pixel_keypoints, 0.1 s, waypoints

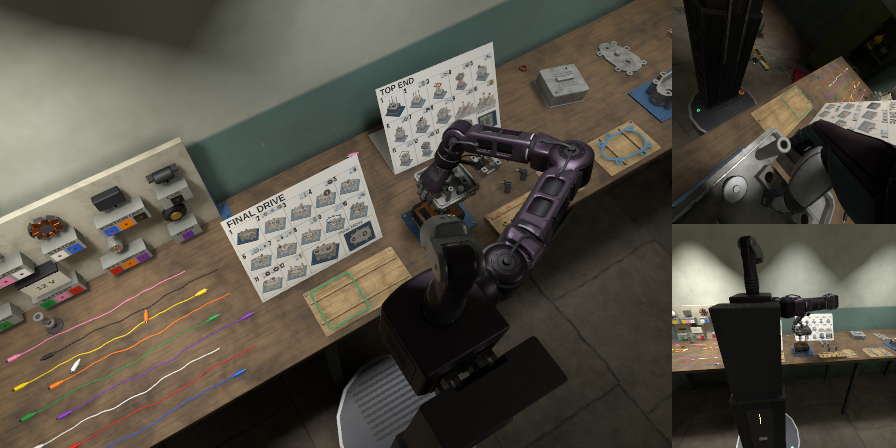R 282 -85 1366, 27 31 91, -73 69 -2, 50, tips 11 9 104, 15 73 105, 1 71 105, -12 69 102, -25 67 91. Base. Camera 1407, -5 -48 -88

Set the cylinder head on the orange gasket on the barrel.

R598428501608442500594463502t506556470i502463490m502478494r502490498l501497501 B500500500
